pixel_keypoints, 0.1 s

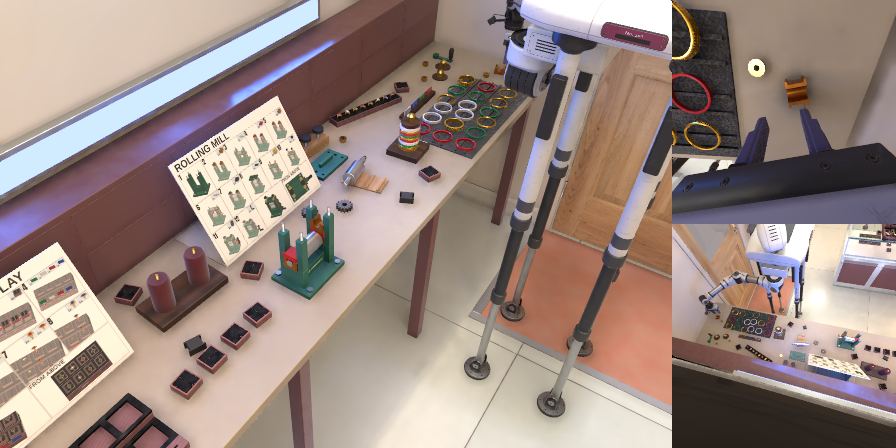R 663 -642 2294, 0 76 65, 30 -62 72, 42. Base. Camera 1110, 0 -75 -66

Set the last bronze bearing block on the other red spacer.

R675208505669258506671248505 B500500500
